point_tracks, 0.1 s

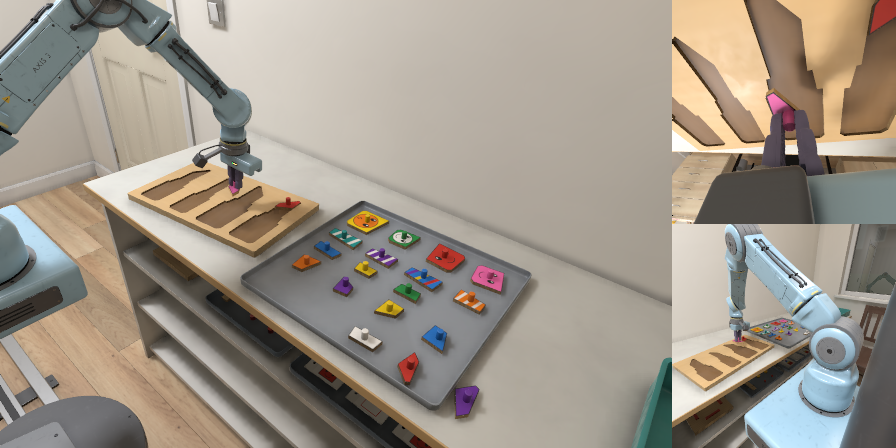R -260 -109 1144, -12 80 58, 82 41 -40, 11. Base. Camera 637, 4 -83 -55
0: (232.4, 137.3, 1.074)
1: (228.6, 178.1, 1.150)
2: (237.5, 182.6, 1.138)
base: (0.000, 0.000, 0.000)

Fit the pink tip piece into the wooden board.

0: (226.5, 128.6, 1.121)
1: (224.0, 168.6, 1.195)
2: (229.7, 171.5, 1.188)
